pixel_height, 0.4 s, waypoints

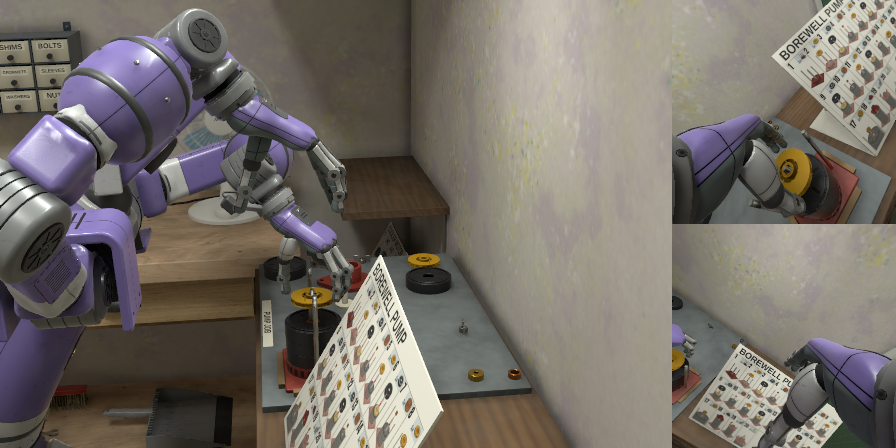R -67 314 989, 0 100 0, 99 0 10, 96, tips 15 -12 123, 21 106 124, 4 106 125, -13 107 122. L -53 547 1251, 1 100 0, -95 1 32, 74, tips 15 -2 124, 24 -91 125, 6 -91 125, -10 -40 66. Base. Camera 707, -1 33 94, 100 3 0

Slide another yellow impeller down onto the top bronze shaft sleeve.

R287200393 L311285166500500500499t500500500i500500500m500499500r500500500 B500500500
